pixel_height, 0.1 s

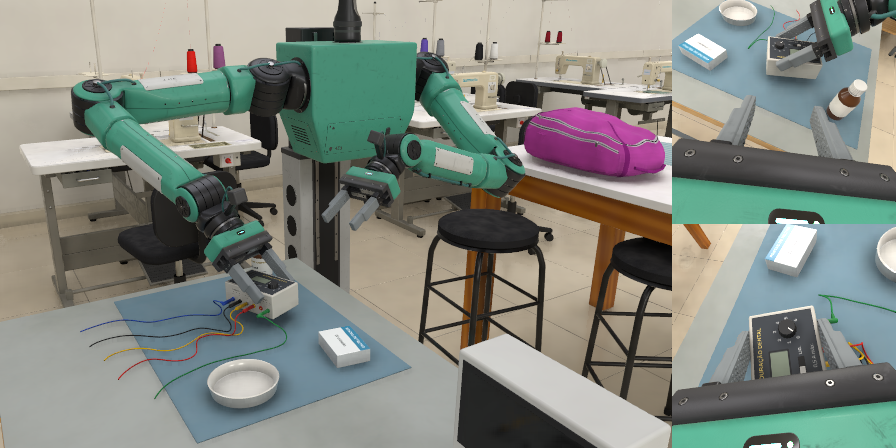R -111 440 965, 63 64 -44, -57 1 -82, 70. L 11 364 1110, -58 50 -64, -74 0 67, 60. Camera 499, 0 32 95, 100 0 0

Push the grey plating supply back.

R243291058500511501490 L341218135500500500500
